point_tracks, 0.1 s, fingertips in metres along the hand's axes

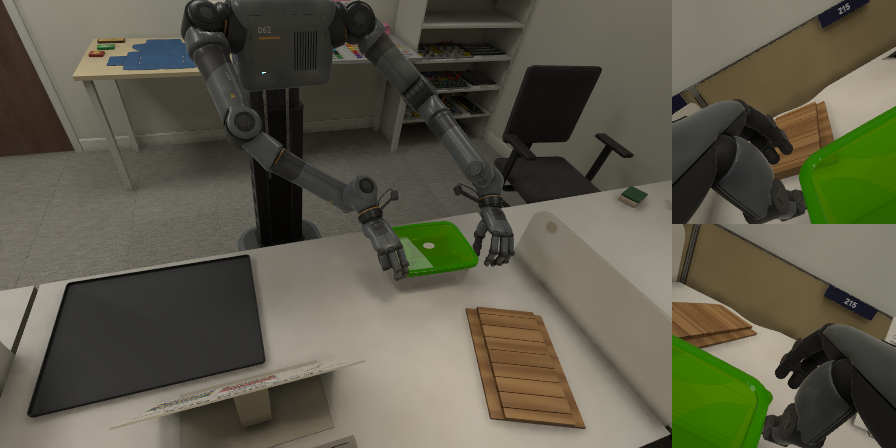R 155 115 933, 25 88 41, 24 35 -90, 41, tips 17 18 123, 26 76 124, 6 75 125, -13 40 67. L 407 89 991, -18 93 31, -23 -35 91, 41, tips 18 -18 124, 26 -76 125, 6 -76 124, -15 -76 121. Base. Camera 814, 7 -73 -68
0: (385.7, 227.0, 0.884)
1: (390.3, 262.2, 0.961)
2: (399.6, 273.1, 0.905)
3 thumb: (0.017, 0.018, 0.123)
4 index: (0.026, 0.076, 0.124)
5 middle: (0.006, 0.075, 0.125)
6 ring: (-0.013, 0.040, 0.067)
10: (497.1, 214.2, 0.954)
11: (476.4, 250.7, 1.018)
12: (489.9, 260.2, 0.963)
13 thumb: (0.018, -0.018, 0.124)
14 index: (0.026, -0.076, 0.125)
15 middle: (0.006, -0.076, 0.124)
16 ring: (-0.015, -0.076, 0.121)
base: (0.000, 0.000, 0.000)

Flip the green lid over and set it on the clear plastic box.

0: (383.5, 226.6, 0.884)
1: (388.8, 261.8, 0.960)
2: (397.6, 272.4, 0.906)
3 thumb: (0.025, 0.020, 0.123)
6 ring: (-0.013, 0.040, 0.066)
10: (498.9, 214.7, 0.954)
11: (478.2, 251.4, 1.017)
12: (491.3, 260.4, 0.964)
13 thumb: (0.026, -0.021, 0.124)
14 index: (0.026, -0.076, 0.124)
